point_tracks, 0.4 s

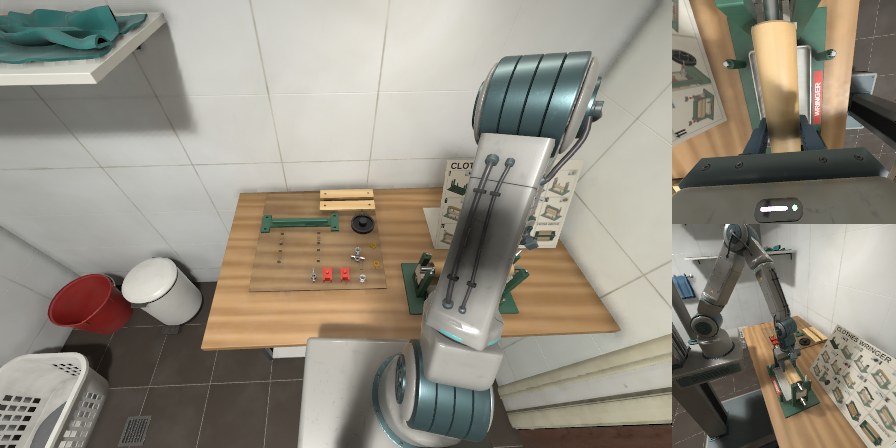R 377 129 756, 0 62 79, 1 78 -62, 41. Base. Camera 1567, 0 -62 -78
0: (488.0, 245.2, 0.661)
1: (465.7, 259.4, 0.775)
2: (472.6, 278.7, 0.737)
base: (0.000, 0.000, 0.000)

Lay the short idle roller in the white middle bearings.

0: (486.1, 247.6, 0.670)
1: (464.8, 262.8, 0.780)
2: (470.5, 278.8, 0.749)
